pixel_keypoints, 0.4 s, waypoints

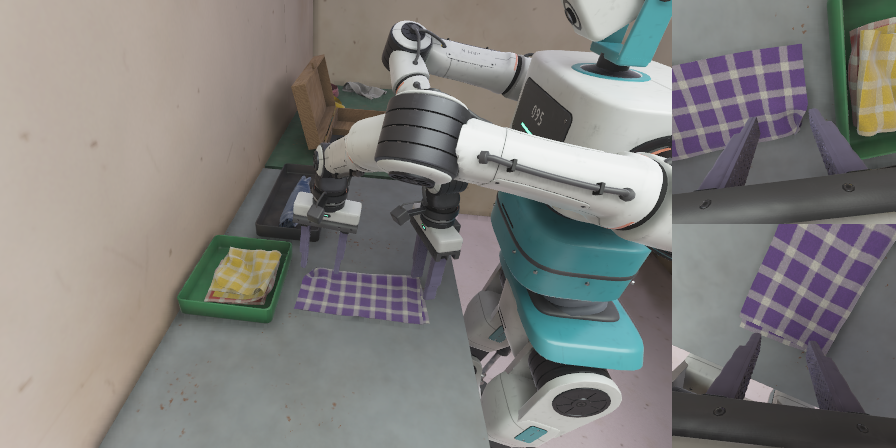R 187 126 811, -2 81 59, -21 -58 79, 56. L -34 87 838, -12 78 61, -98 -18 4, 62. Base. Camera 624, 4 -81 -58

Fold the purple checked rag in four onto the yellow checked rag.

R583497540587575548563550525 L490521424467577441508587437 B500500500
